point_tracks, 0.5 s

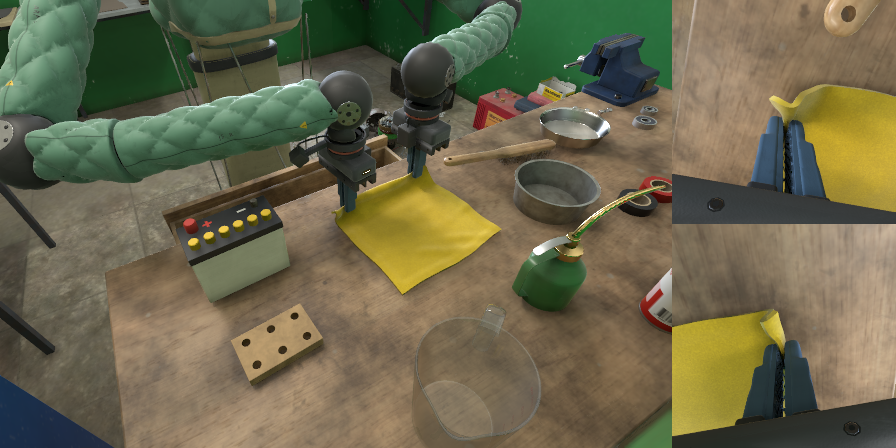R 23 -40 720, 5 71 70, -58 -55 60, 4. L 166 -113 782, 5 71 70, 58 55 -60, 4. Base. Camera 1396, -5 -71 -70
0: (344.8, 149.3, 0.636)
1: (350.5, 205.5, 0.712)
2: (343.0, 199.1, 0.727)
10: (420.5, 116.8, 0.699)
11: (418.1, 171.7, 0.775)
12: (410.0, 166.4, 0.790)
base: (0.000, 0.000, 0.000)

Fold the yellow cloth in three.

0: (372.5, 165.8, 0.587)
1: (363.0, 212.9, 0.684)
2: (356.4, 205.0, 0.691)
10: (450.0, 129.4, 0.653)
11: (431.2, 177.1, 0.749)
12: (424.6, 170.4, 0.757)
